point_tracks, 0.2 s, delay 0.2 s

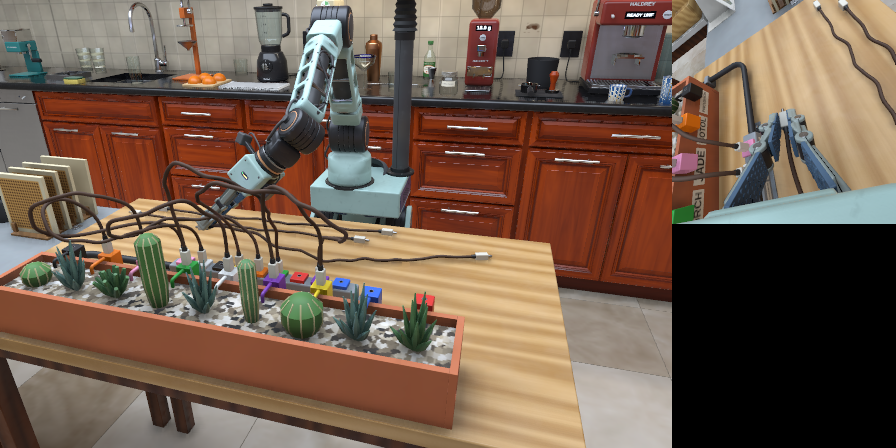R -265 -9 1038, -72 59 37, 34 -17 92, 12. Base. Camera 508, -2 -91 -42
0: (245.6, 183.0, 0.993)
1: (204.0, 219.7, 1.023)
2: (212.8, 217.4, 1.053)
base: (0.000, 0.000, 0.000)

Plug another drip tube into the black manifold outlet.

0: (252.2, 156.2, 0.998)
1: (216.9, 200.2, 1.026)
2: (224.0, 201.7, 1.042)
